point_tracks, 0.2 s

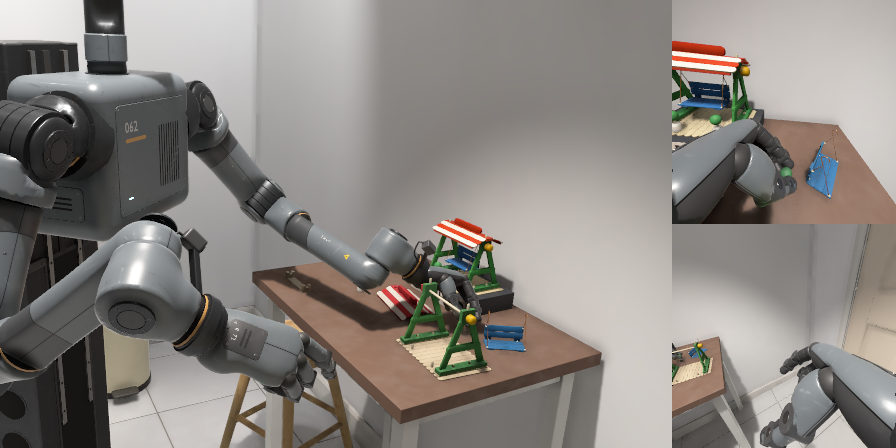R -55 175 747, 17 56 81, 95 13 -29, 50, tips 17 1 124, 28 92 125, 6 44 75, -13 40 67. L 275 191 1289, 45 87 -22, -69 19 -70, 10, tips 16 -32 124, 24 -57 126, 6 -58 125, -13 -41 62. Base. Camera 579, 5 -96 -29
0: (261.9, 327.0, 0.651)
1: (261.8, 364.9, 0.758)
2: (316.3, 376.7, 0.737)
3: (0.017, 0.001, 0.124)
4: (0.028, 0.092, 0.125)
5: (0.006, 0.044, 0.075)
6: (-0.013, 0.040, 0.067)
10: (440.9, 264.6, 1.315)
11: (465.5, 318.3, 1.278)
12: (473.4, 314.1, 1.299)
13: (0.016, -0.032, 0.124)
14: (0.024, -0.057, 0.126)
15: (0.006, -0.058, 0.125)
16: (-0.013, -0.041, 0.062)
base: (0.000, 0.000, 0.000)

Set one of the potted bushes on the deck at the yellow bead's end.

0: (262.0, 327.2, 0.650)
1: (261.8, 365.0, 0.758)
2: (316.6, 376.8, 0.737)
3: (0.017, 0.001, 0.123)
4: (0.028, 0.092, 0.126)
10: (440.9, 263.0, 1.313)
11: (466.8, 316.1, 1.280)
12: (472.1, 313.3, 1.294)
13: (0.017, -0.038, 0.122)
14: (0.024, -0.052, 0.123)
15: (0.006, -0.056, 0.124)
16: (-0.013, -0.042, 0.060)
